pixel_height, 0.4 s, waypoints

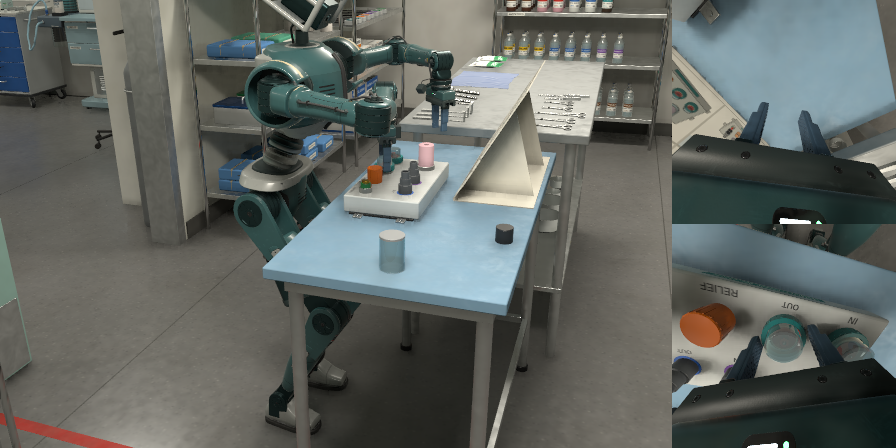R 125 647 2001, 0 100 0, -9 0 100, 64. L 321 613 2278, 0 100 -1, -39 1 92, 43. Base. Camera 728, -1 38 92, 100 3 0

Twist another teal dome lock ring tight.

R384162082500398500500 B499500500
